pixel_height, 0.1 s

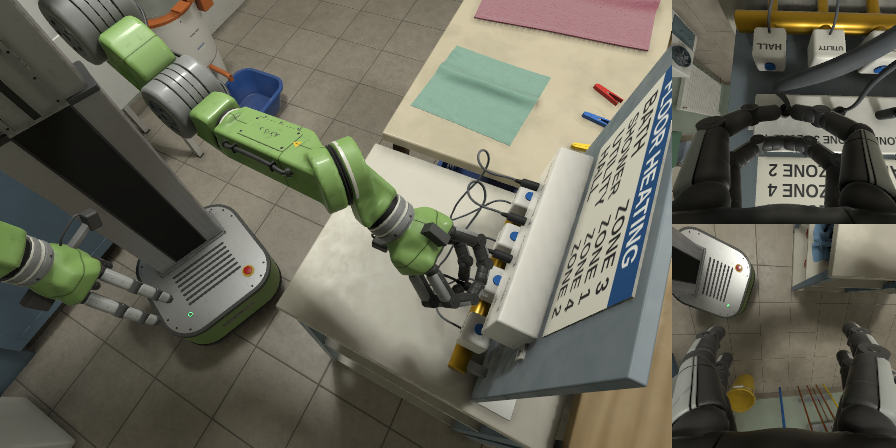R -396 542 175, 17 98 6, 89 -13 -44, 126, tips 18 -74 147, 18 74 147, -18 74 147, -18 -74 147. L 143 517 156, 71 58 -40, 49 0 87, 8, tips 19 13 132, 18 -11 131, -18 -6 129, -18 6 129. Camera 748, -9 89 46, 99 10 0

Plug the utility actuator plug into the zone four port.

R126290207 L477288230500498500492t500486490i501520487m500515489r500485489
